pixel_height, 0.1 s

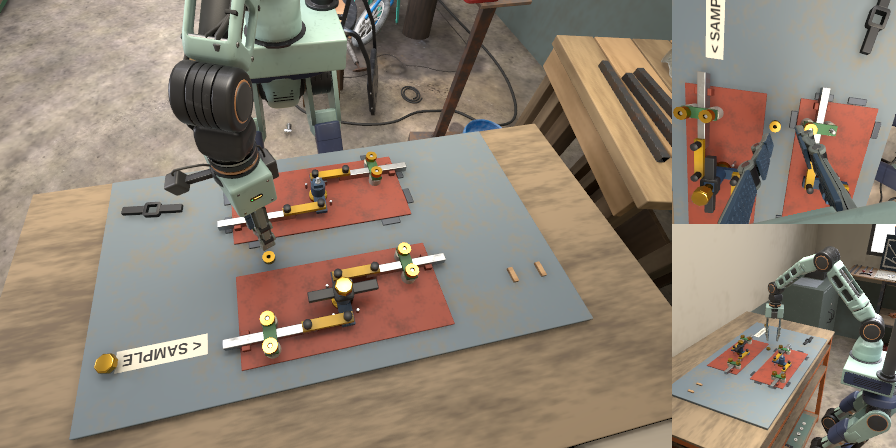R -125 515 301, 0 100 0, -57 0 82, 41. Base. Camera 615, 2 85 52, 100 -2 0

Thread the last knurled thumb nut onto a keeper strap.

R260234096500448500500 B500500500
